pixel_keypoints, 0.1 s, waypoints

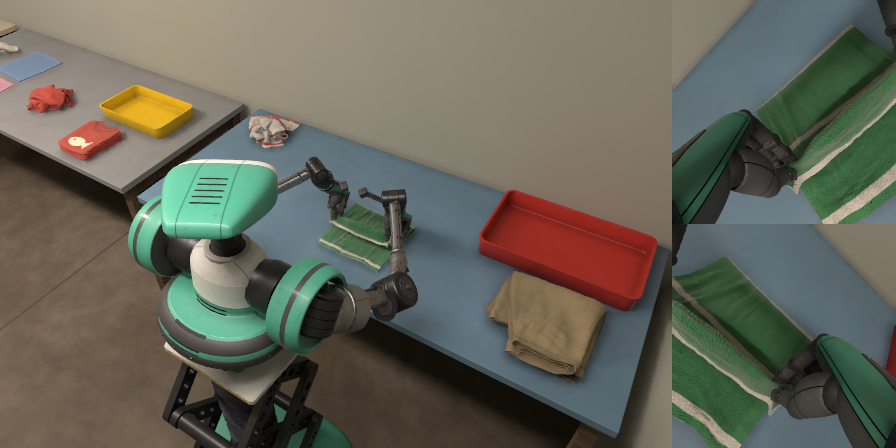R 171 39 1733, -13 84 53, 42 -44 80, 0, tips 16 40 124, 22 54 127, 4 51 127, -13 47 122, -28 49 109. L 5 -32 1818, -9 86 51, -67 33 -66, 0, tips 14 -37 125, 22 -52 126, 3 -50 127, -13 -46 121, -28 -48 109. Base. Camera 1296, -3 -73 -68

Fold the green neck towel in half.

R560466501551516499553512499t506544473i497473486m502485491l500500500 L505434501497484498503480502t507454473i496528486m502515490r500500500 B500500500
